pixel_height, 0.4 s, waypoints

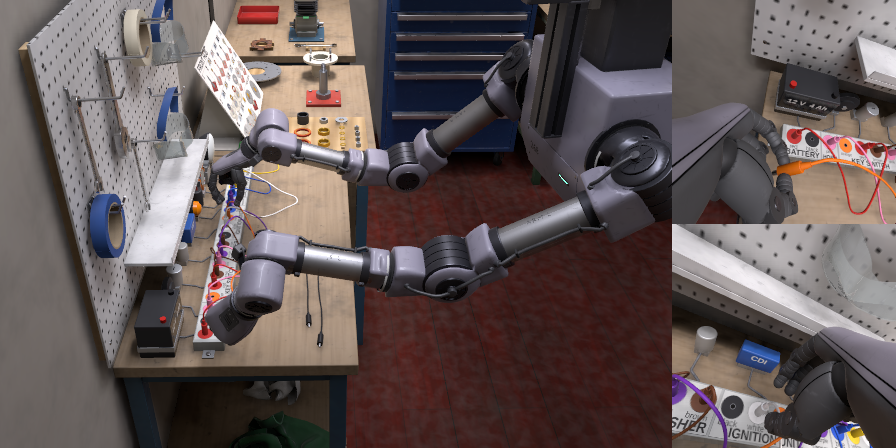R -258 894 1425, -6 100 -8, -97 -4 26, 27, tips 14 24 125, 22 66 126, 5 66 126, -11 40 66, -27 38 60. L -183 883 1006, 15 63 76, 83 -50 25, 1, tips 15 -34 108, 22 -56 109, 5 -45 63, -12 -43 56, -28 -40 51. Base. Camera 1000, 0 56 83, 100 0 0

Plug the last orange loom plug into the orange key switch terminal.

R226223139466454501496t501504500i500499499m500500500r500500500l500500500 L237311117500500500499t502494497i500505497m500501501r500500500l500500500 B500500500
